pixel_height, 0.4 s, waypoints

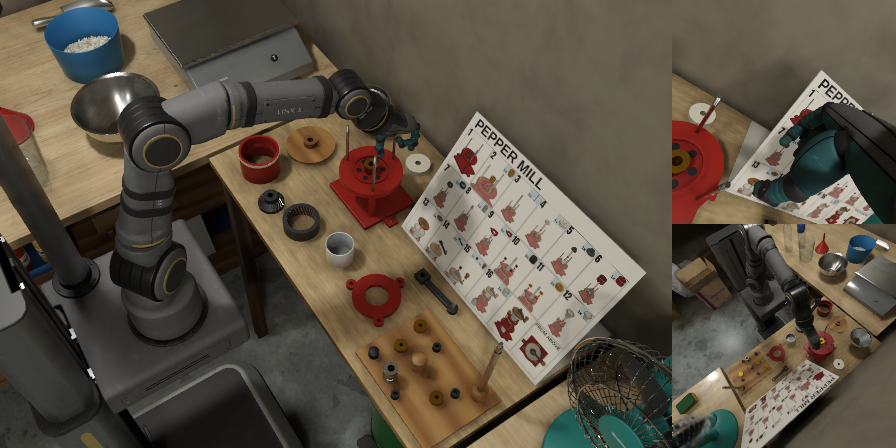R 114 954 856, -1 100 4, 96 0 28, 31, tips 13 9 105, 13 67 105, 5 37 62. Base. Camera 1183, 0 81 58, 100 0 0

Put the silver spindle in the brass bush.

R429192235501502500490t500505500i500493500m500500500
